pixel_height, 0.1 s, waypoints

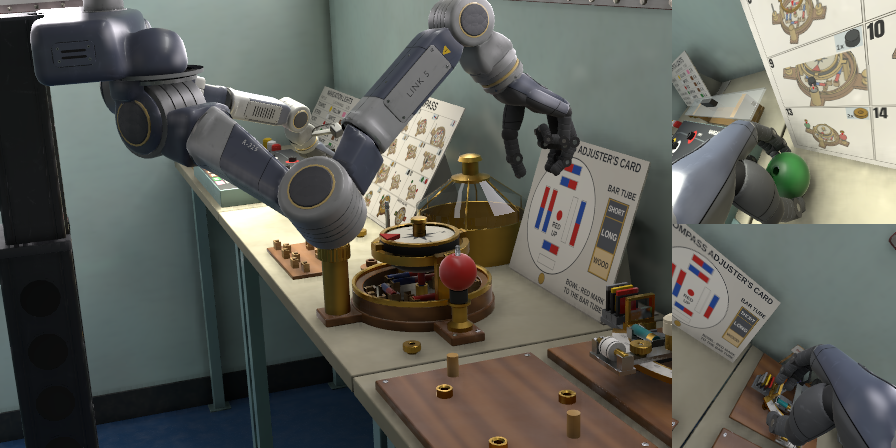R 261 303 1353, 0 100 -1, 96 0 28, 34, tips 15 22 124, 24 71 125, 6 72 125, -10 40 66, -21 39 59. L -56 559 2352, 0 100 0, -47 0 -88, 50, tips 15 -12 125, 24 -77 126, 6 -77 125, -10 -40 64, -21 -39 58. Base. Camera 588, -2 26 96, 100 6 0

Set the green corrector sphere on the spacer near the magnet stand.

R536165285500500500499t500501500i500500500m500499500r500500500l500500500 L326190031500501500486t502471495i498517497m500516496r500500497l501500498 B500500501
